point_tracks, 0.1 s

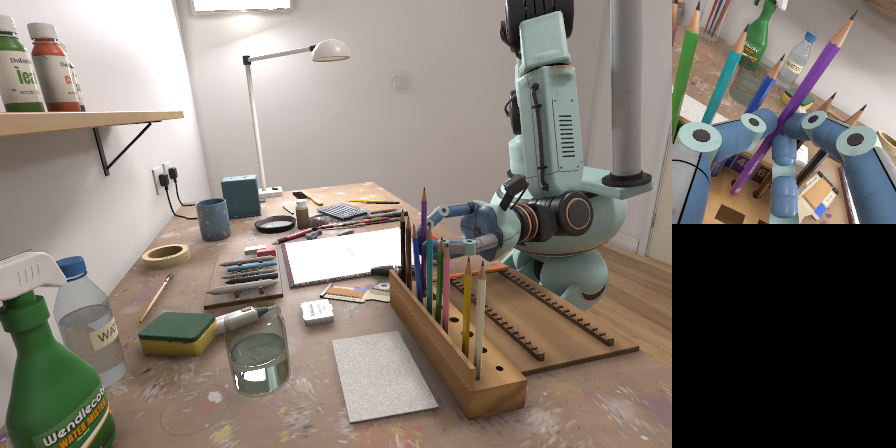R 131 27 543, -94 17 -30, -34 -26 91, 4, tips 0 -14 148, 7 4 146, -7 4 146. Base. Camera 328, -7 -95 -30
0: (492.4, 227.4, 0.579)
1: (429.7, 244.4, 0.532)
2: (420.6, 239.4, 0.554)
3: (0.000, -0.014, 0.148)
4: (0.007, 0.004, 0.146)
5: (-0.007, 0.004, 0.146)
base: (0.000, 0.000, 0.000)

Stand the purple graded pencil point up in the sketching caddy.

0: (489.9, 228.5, 0.576)
1: (425.9, 245.7, 0.532)
2: (418.3, 241.4, 0.550)
3: (0.000, -0.003, 0.142)
4: (0.002, -0.005, 0.142)
5: (-0.002, -0.005, 0.142)
